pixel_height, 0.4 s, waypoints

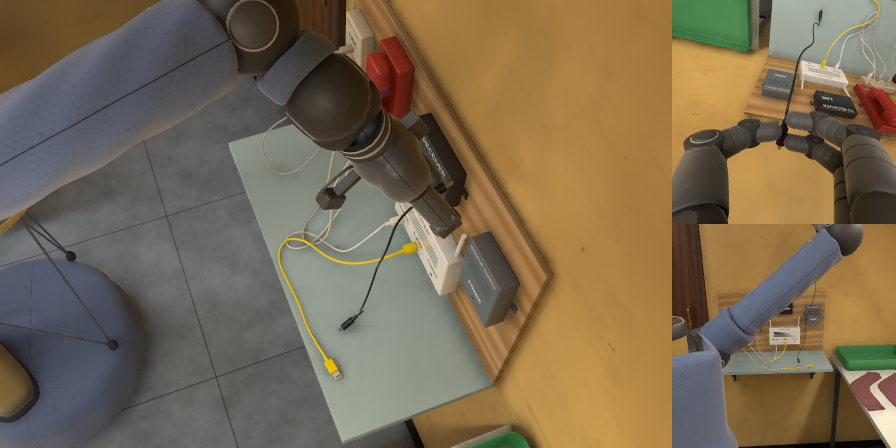R 111 731 497, 45 87 19, -47 5 88, 3, tips 0 -14 158, 15 11 159, -15 11 160. Base. Camera 1238, 0 85 53, 100 0 0

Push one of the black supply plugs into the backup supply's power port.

R429204505500500500497t500506497i500496498m500495497 B500500500
